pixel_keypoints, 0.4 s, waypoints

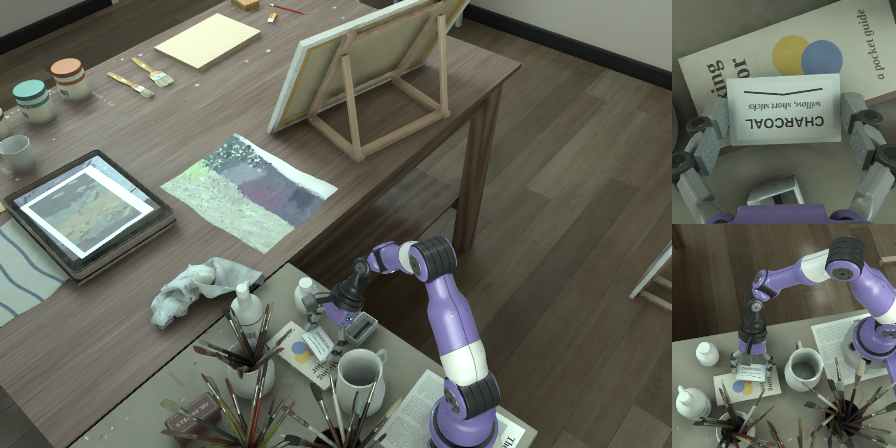R -34 248 1296, -45 80 40, -54 -60 59, 74. Camera 1142, -3 -69 -72

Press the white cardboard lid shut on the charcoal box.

R520604491492680504485628507
